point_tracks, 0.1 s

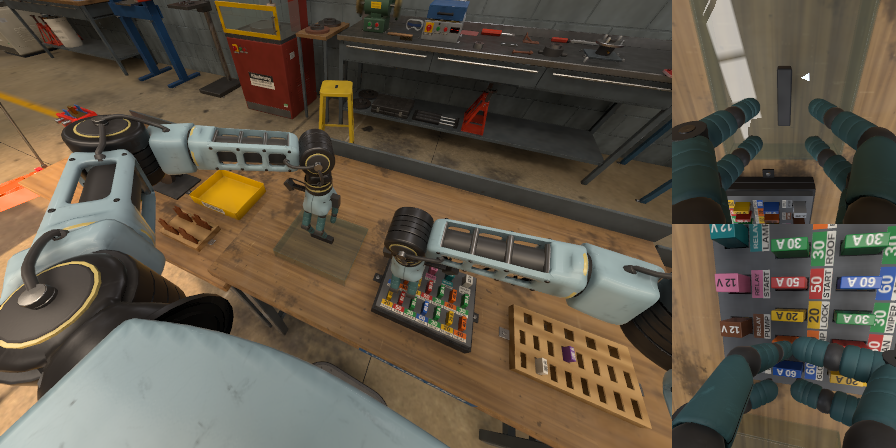R 180 123 552, 27 49 83, -39 84 -37, 0, tips 1 0 132, 19 13 106, -19 12 106, -19 -12 105. L -36 0 598, 0 61 79, 42 -72 55, 38, tips 19 27 131, 19 -27 131, -19 -27 131, -19 27 131. Base. Camera 587, 0 -61 -79
0: (408.0, 254.9, 0.453)
1: (409.3, 269.2, 0.556)
2: (407.1, 276.8, 0.548)
3: (0.001, 0.000, 0.132)
4: (0.019, 0.013, 0.106)
5: (-0.019, 0.012, 0.106)
6: (-0.019, -0.012, 0.105)
10: (318.6, 190.7, 0.503)
11: (326.2, 215.5, 0.614)
12: (316.4, 231.2, 0.582)
13: (0.019, 0.027, 0.131)
14: (0.019, -0.027, 0.131)
15: (-0.019, -0.027, 0.131)
16: (-0.019, 0.027, 0.131)
base: (0.000, 0.000, 0.000)

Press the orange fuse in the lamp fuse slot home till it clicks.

0: (406.1, 258.3, 0.467)
1: (407.8, 271.8, 0.569)
2: (405.7, 279.2, 0.562)
3: (0.001, 0.001, 0.133)
6: (-0.019, -0.013, 0.105)
10: (318.4, 190.5, 0.504)
11: (326.0, 215.5, 0.615)
12: (316.3, 231.1, 0.583)
13: (0.019, 0.027, 0.130)
